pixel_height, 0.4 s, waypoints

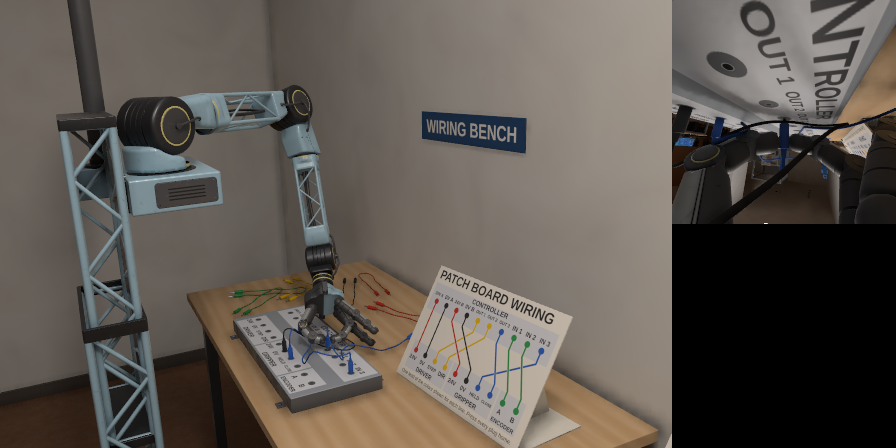R -57 699 1506, 6 60 -80, 99 4 10, 10, tips 0 -17 158, 30 121 161, 0 16 160, -30 124 158. Base. Camera 765, -1 24 97, 100 5 0

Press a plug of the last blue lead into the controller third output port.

R327342061500500500490t500513492i500498501m500478487r500494505 B500500500
